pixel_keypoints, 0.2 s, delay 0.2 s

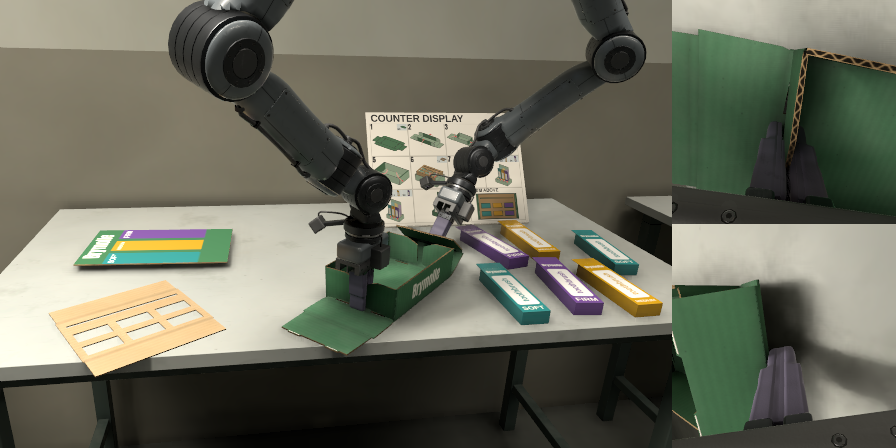R 212 46 1206, -46 88 -10, 39 30 87, 0. L 43 137 984, -3 94 35, 57 -27 78, 7. Base. Camera 481, 3 -94 -34

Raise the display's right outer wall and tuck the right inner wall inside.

R616457498591523487593528487 L525525501525614499519621504 B500500500
